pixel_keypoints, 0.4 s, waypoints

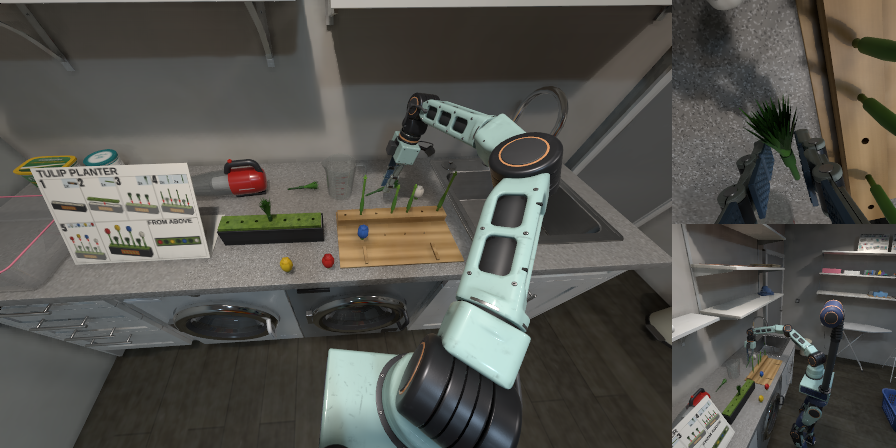R 187 -145 847, -19 64 75, 8 77 -64, 24. Base. Camera 651, 0 -64 -77

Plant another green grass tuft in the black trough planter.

R544391434540431442545439454
